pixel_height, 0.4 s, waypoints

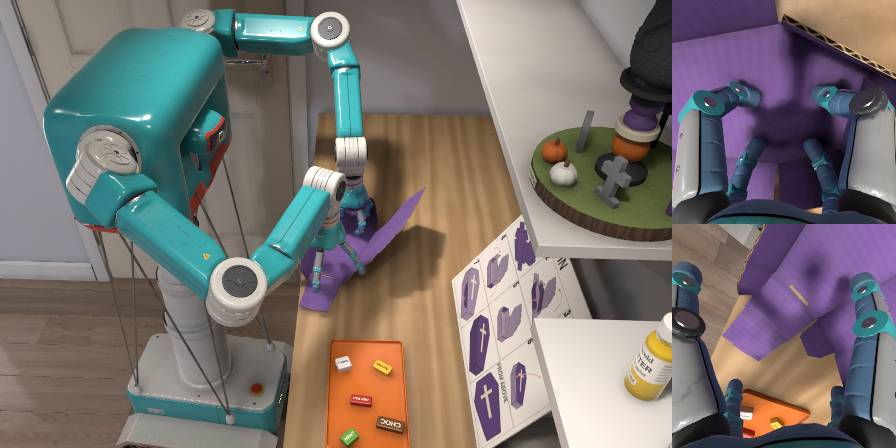R -18 928 921, 0 100 -1, 97 0 -26, 126, tips 0 -82 118, 73 0 123, 0 81 119, -73 0 123. L 41 985 1123, 1 100 0, -50 1 86, 60, tips 0 38 122, 35 0 122, 0 -35 122, -37 0 122. Base. Camera 998, 0 66 75, 100 -1 0

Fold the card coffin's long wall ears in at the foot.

R325264069500499500500t500499499i500500500m500502499r500500500 L349224005500500500509t500502501i505500501m500494501r496500501 B500500500
